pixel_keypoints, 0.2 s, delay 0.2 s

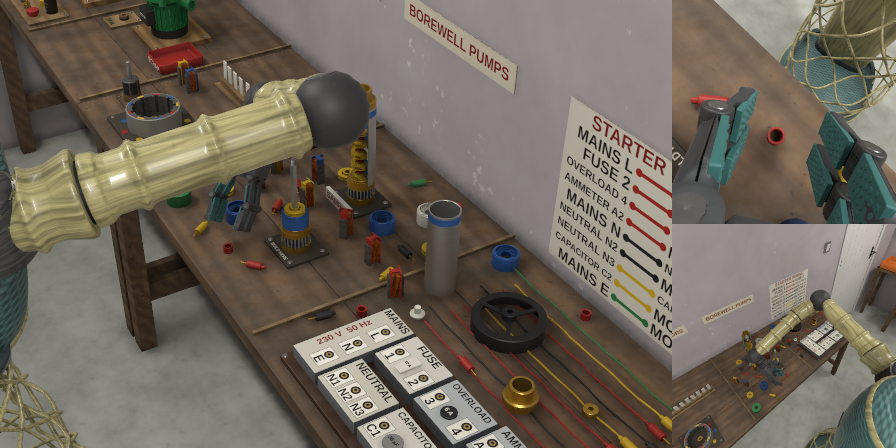R -206 -12 1995, -31 95 4, -86 -30 41, 54. Base. Camera 1248, -1 -80 -59

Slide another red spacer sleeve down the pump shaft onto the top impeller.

R411407502408503502377487502 B500500500
